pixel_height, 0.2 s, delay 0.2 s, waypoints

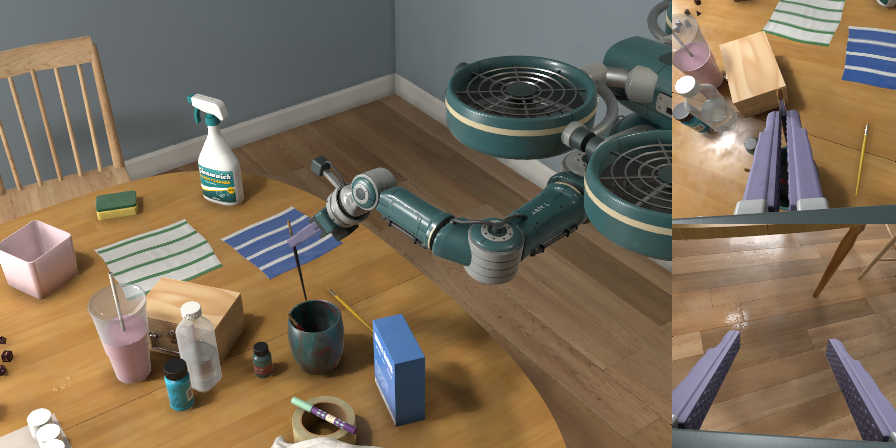R 444 1112 1703, -71 70 -4, -17 -12 98, 80. L -121 982 1377, -60 69 40, 58 3 82, 5. Camera 1255, -3 57 82, 100 5 0

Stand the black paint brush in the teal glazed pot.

R574186142 L293241272501499499495
